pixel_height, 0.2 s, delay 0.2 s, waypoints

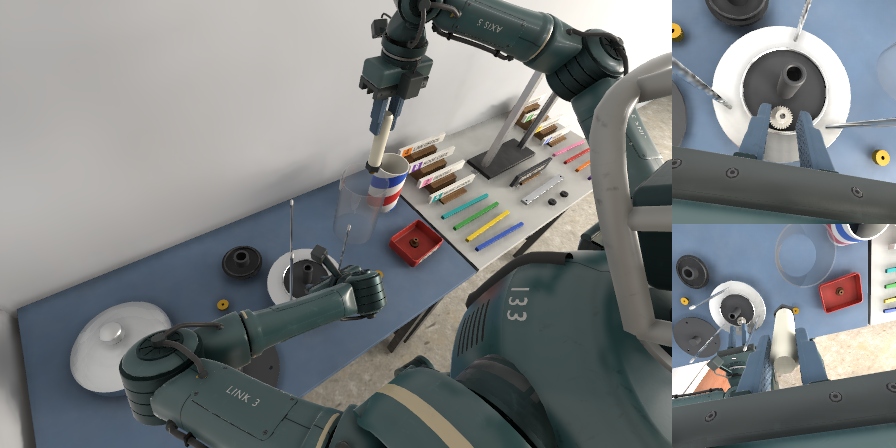R 126 345 526, 0 100 0, 83 0 55, 25. L 34 656 358, -34 81 48, 82 0 57, 28. Base. Camera 766, 9 77 63, 99 -11 0

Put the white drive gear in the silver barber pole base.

R382124420500500500490 L331295137499500500501 B500500500
